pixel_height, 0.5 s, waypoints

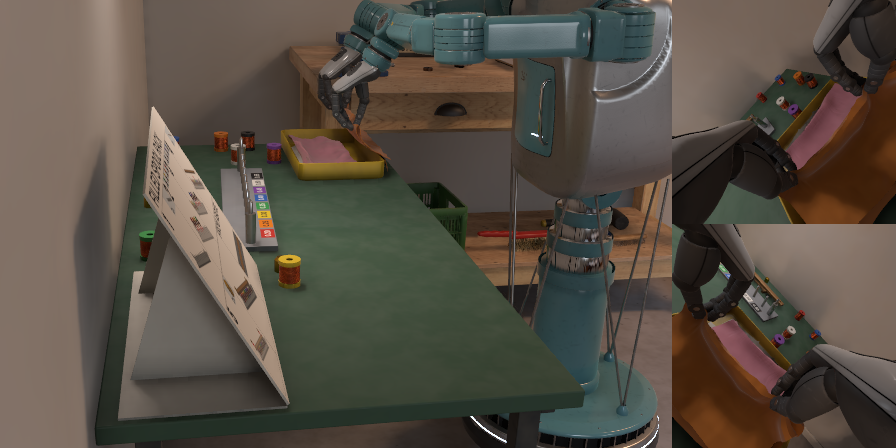R 18 423 1991, 11 99 1, -94 11 -32, 0, tips 15 39 124, 22 53 125, 4 53 124. L 48 424 1830, 11 99 1, 99 -11 5, 0, tips 15 -40 124, 22 -53 125, 5 -52 125. Base. Camera 535, 1 34 94, 100 -3 0

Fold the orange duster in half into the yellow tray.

R322112097499500507500t501507497i499493498m500500499 L335130095499500507501t501493498i499506498m500502499 B500500500
